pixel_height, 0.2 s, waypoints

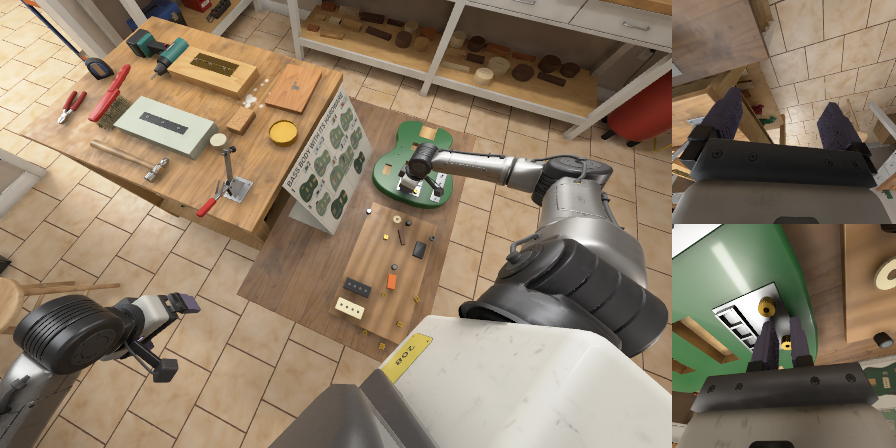R 268 747 420, 0 100 0, -56 0 -83, 17. L -338 493 -32, 0 100 0, -75 0 -66, 94. Base. Camera 807, 0 94 34, 100 0 0

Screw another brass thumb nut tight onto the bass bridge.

R402184061500500500499 L167321315 B500500500
